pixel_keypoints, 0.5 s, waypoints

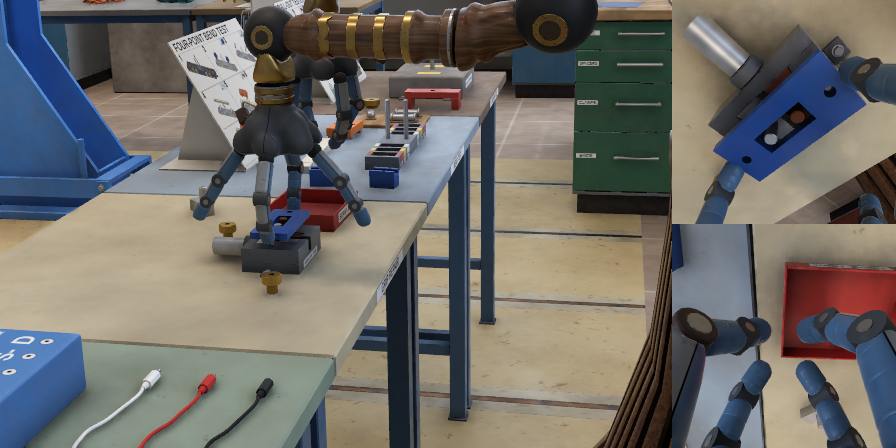R -19 -156 1992, 4 96 28, -85 18 -50, 39, tips 0 -29 179, 29 0 179, 0 30 179, -30 0 179. L -84 -8 1720, 3 96 29, 24 -29 93, 122, tips 0 72 179, 131 0 170, 0 -70 178, -129 0 170. Base. Camera 1352, -4 -96 -29

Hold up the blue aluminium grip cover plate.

R480273481493371480473376484t500508496i487500494m500487494r513500494 L433317458449422457424454462t500476496i494500504m500534493r512500507
